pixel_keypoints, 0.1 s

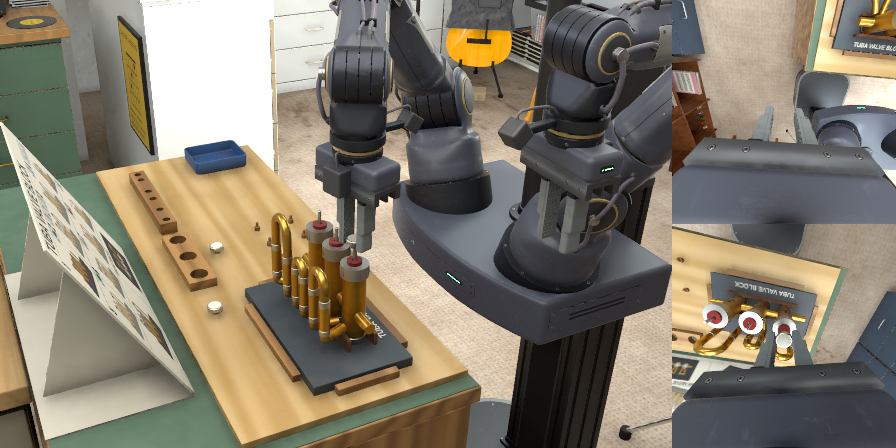R 25 18 1072, -1 87 49, 67 37 -64, 23. L 256 12 935, 0 87 48, -44 -44 79, 29. Base. Camera 1583, 1 -88 -48

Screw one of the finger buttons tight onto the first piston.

R520398502509514500528529503 L734370500706500500733528500
